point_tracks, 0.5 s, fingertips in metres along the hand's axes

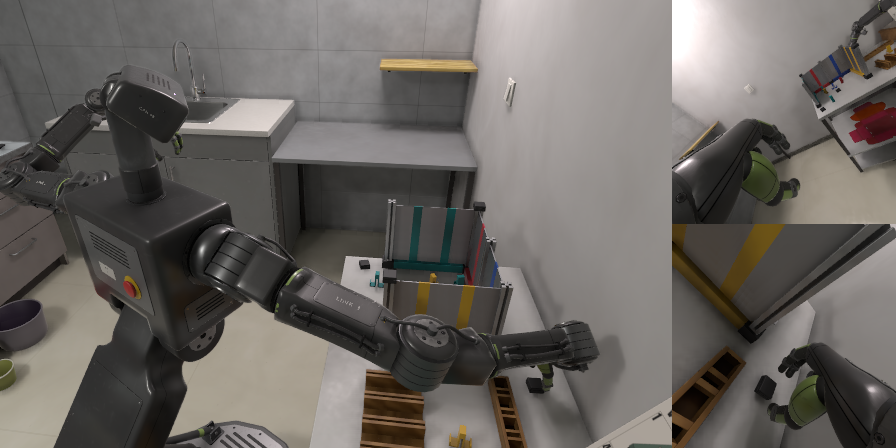R 442 322 924, 20 86 48, 8 -50 86, 47, tips 15 16 124, 24 78 125, 6 78 125, -10 40 66, -21 40 59. L -499 -210 1274, 35 80 49, -94 33 12, 44, tips 15 -17 124, 23 -76 125, 6 -76 125, -10 -40 66, -21 -39 60. Base. Camera 793, 0 -87 -50
0: (541.7, 331.5, 0.867)
1: (545.2, 385.3, 0.895)
2: (535.0, 360.4, 0.953)
3 thumb: (0.015, 0.016, 0.124)
4 index: (0.024, 0.078, 0.125)
5 middle: (0.006, 0.078, 0.125)
6 ring: (-0.010, 0.040, 0.066)
7 little: (-0.021, 0.040, 0.059)
10: (144.2, 115.0, 1.214)
11: (157.5, 156.1, 1.278)
12: (176.8, 148.4, 1.270)
13 thumb: (0.015, -0.017, 0.124)
14 index: (0.023, -0.076, 0.125)
15 middle: (0.006, -0.076, 0.125)
16 ring: (-0.010, -0.040, 0.066)
17 little: (-0.021, -0.039, 0.060)
base: (0.000, 0.000, 0.000)

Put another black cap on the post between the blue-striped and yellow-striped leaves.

0: (539.3, 335.1, 0.874)
1: (543.5, 388.3, 0.902)
2: (533.5, 363.4, 0.959)
7 little: (-0.021, 0.040, 0.060)
10: (144.1, 115.0, 1.215)
11: (157.3, 156.1, 1.278)
12: (176.7, 148.4, 1.270)
13 thumb: (0.015, -0.016, 0.124)
16 ring: (-0.010, -0.040, 0.065)
